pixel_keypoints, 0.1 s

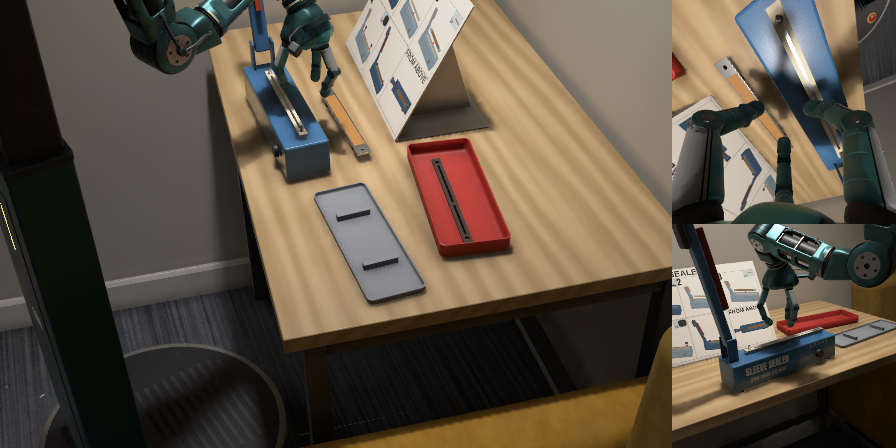R -48 -264 1859, 4 79 62, -74 -39 55, 54, tips 0 -35 153, 30 18 153, -31 18 153. Base. Camera 1056, -5 -79 -61

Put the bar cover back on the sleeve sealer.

R499203508517298507487279509t500500500i501501500m500500500 B500500500
